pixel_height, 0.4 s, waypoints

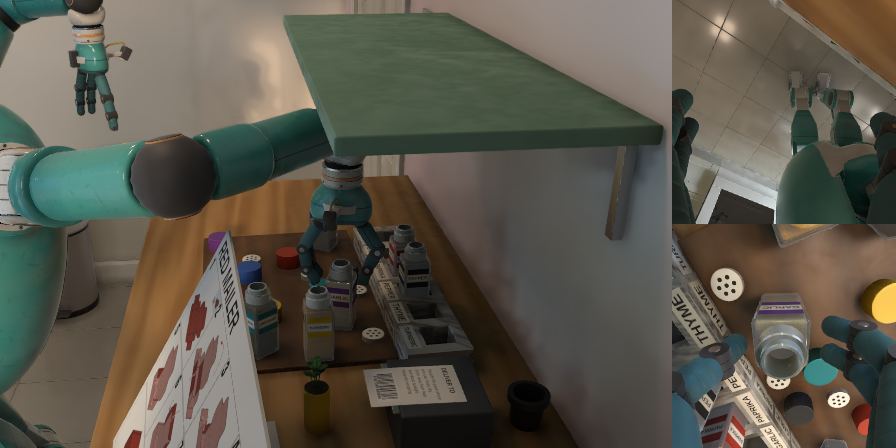R 6 519 1014, -2 100 0, -98 -2 18, 55, tips 0 -36 145, 12 35 147, -12 36 147. L -479 398 1479, 0 100 0, 60 0 -80, 126, tips 0 75 145, 12 -74 147, -12 -74 147. Base. Camera 617, 0 40 92, 100 0 0

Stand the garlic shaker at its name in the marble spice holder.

R339274095500503500501t500500500i500501500m500500500 L098114219
